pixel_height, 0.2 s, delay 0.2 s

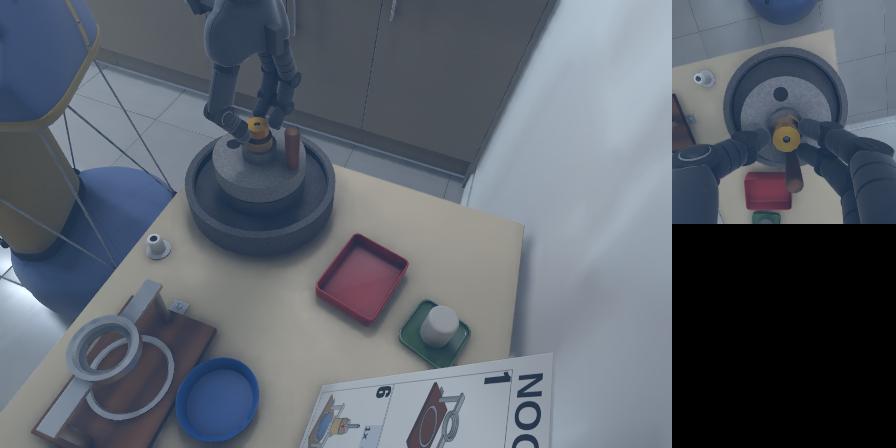R -81 402 475, 0 100 0, 59 0 81, 29, tips 0 -26 177, 15 25 178, -15 25 178. Camera 577, 6 80 60, 100 -8 0

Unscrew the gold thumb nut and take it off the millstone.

R254119175500557501480t500503499i500497499m500497499
